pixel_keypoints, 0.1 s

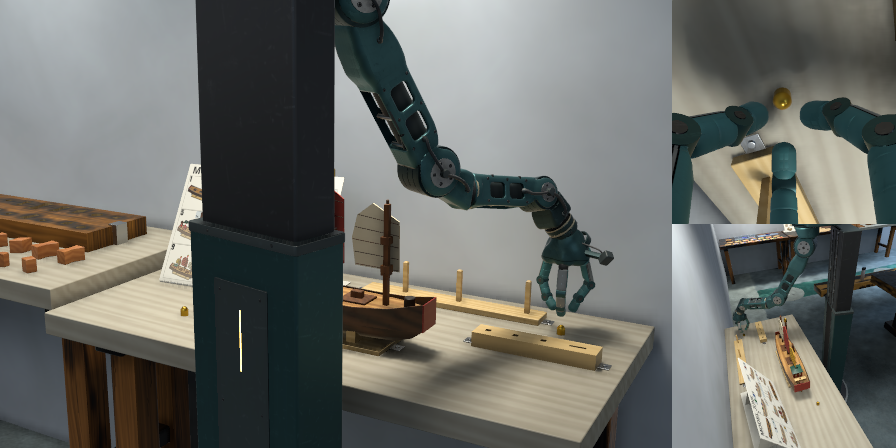R 456 164 1764, -1 97 24, -99 3 -17, 27, tips 0 -21 152, 19 11 153, -19 11 152. Base. Camera 1377, 0 -97 -24

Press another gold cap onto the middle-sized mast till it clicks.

R728535501735620501712622500t500500500i500500500m500500500 B500500500
